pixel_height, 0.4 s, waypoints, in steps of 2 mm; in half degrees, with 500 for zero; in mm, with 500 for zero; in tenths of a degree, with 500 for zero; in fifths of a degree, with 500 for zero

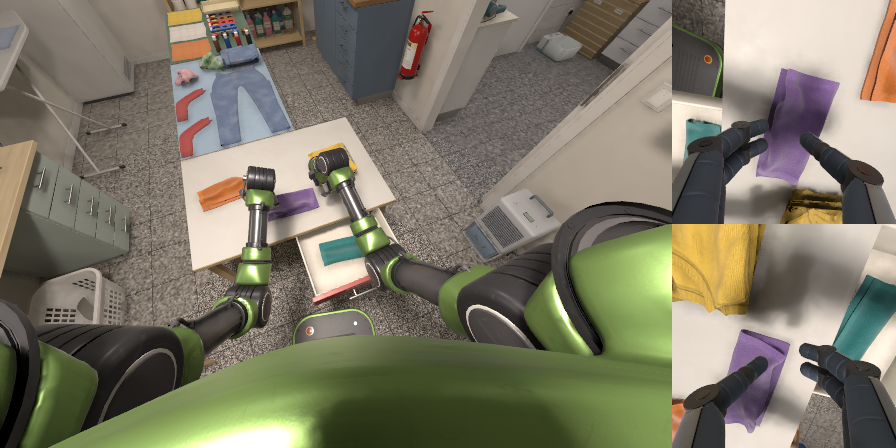R -59 737 537, -2 100 6, 66 6 -75, 34, tips 0 -26 145, 12 25 147, -12 25 147. L -252 739 480, -2 100 6, -46 -6 89, 34, tips 0 26 146, 12 -25 147, -12 -25 146. Base. Head -9 63. Camera 1683, 0 89 45, 100 0 0

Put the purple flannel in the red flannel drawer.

R305177470493494497499t500500500i500500500m500500500 L256189469493498498499t500500500i500500500m500500500 B500500500
